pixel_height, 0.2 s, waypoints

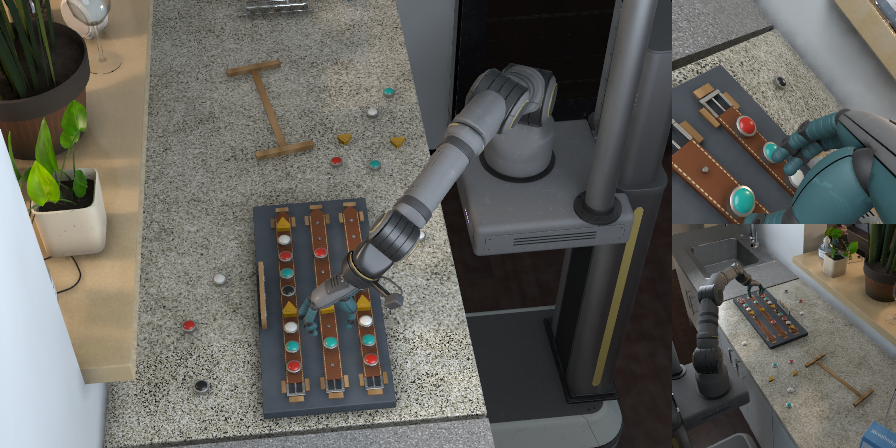R -48 1401 1116, 0 100 0, -100 0 -10, 43, tips 13 11 104, 20 67 105, 6 67 105. Base. Camera 1481, -2 72 69, 100 3 0

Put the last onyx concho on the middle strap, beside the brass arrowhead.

R329324081t500500500i500500500m500500500 B500514500
